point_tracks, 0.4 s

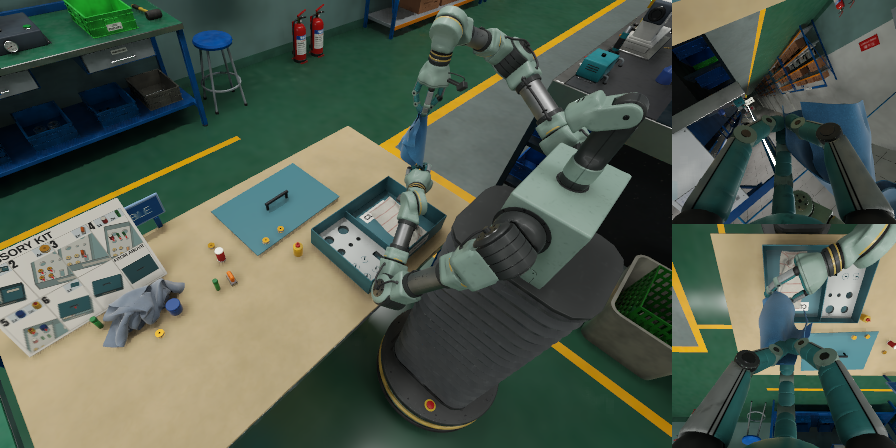R 275 -351 1059, -5 64 77, -97 16 -20, 1, tips 0 -2 147, 7 5 148, -10 10 146. L 310 -204 1241, 30 -60 75, -95 -27 16, 0, tips 0 9 148, 5 -4 148, -6 -4 149. Base. Camera 1062, 5 -64 -77
0: (434.8, 71.0, 0.967)
1: (427.2, 108.8, 1.061)
2: (421.1, 109.4, 1.057)
3: (0.000, -0.002, 0.147)
4: (0.007, 0.005, 0.148)
5: (-0.010, 0.010, 0.146)
10: (416.9, 183.4, 1.152)
11: (418.1, 165.8, 1.243)
12: (423.6, 167.1, 1.240)
13: (0.000, 0.009, 0.148)
14: (0.005, -0.004, 0.148)
15: (-0.006, -0.004, 0.149)
base: (0.000, 0.000, 0.000)

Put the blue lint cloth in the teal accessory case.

0: (435.4, 70.8, 0.973)
1: (428.6, 108.2, 1.068)
2: (421.0, 109.4, 1.062)
3: (0.000, 0.014, 0.138)
4: (-0.013, -0.008, 0.134)
5: (0.004, -0.002, 0.136)
10: (414.2, 181.4, 1.127)
11: (415.1, 165.9, 1.224)
12: (422.4, 168.0, 1.220)
13: (0.000, -0.006, 0.140)
14: (-0.012, 0.007, 0.136)
15: (0.012, 0.007, 0.136)
